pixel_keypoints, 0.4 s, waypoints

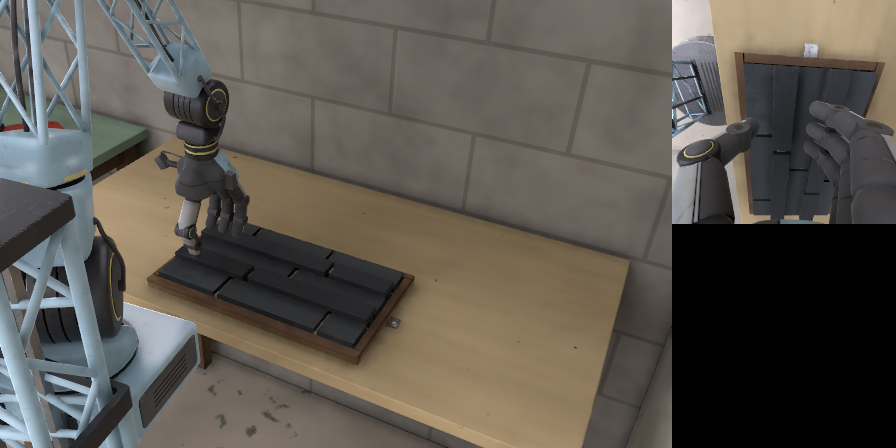R -239 19 1305, -2 82 57, 45 -50 74, 64, tips 0 -46 176, 30 42 178, 0 42 178, -30 42 178. Base. Camera 836, 2 -84 -54

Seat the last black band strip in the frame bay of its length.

R366382469359483472384453470t500502500i500501500m500500500r500500500 B500500500
